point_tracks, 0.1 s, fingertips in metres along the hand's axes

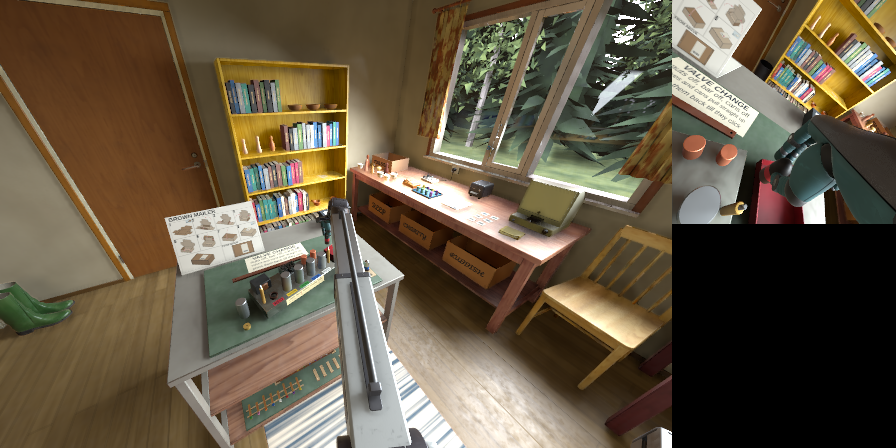R -47 52 1099, 0 86 51, -38 -47 79, 16, tips 14 32 122, 23 62 123, 6 65 122, -8 29 64, -17 31 56. Base. Camera 798, 0 -86 -51
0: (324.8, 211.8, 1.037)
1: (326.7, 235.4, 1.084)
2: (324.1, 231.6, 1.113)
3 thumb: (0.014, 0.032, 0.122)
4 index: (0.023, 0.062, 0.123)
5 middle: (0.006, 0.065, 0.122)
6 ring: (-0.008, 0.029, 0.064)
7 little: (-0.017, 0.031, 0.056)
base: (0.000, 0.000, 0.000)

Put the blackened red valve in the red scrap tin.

0: (329.2, 212.3, 1.067)
1: (330.2, 234.5, 1.119)
2: (328.8, 232.3, 1.137)
3 thumb: (0.015, 0.047, 0.116)
4 index: (0.022, 0.055, 0.121)
5 middle: (0.006, 0.056, 0.119)
6 ring: (-0.008, 0.029, 0.062)
7 little: (-0.016, 0.031, 0.058)
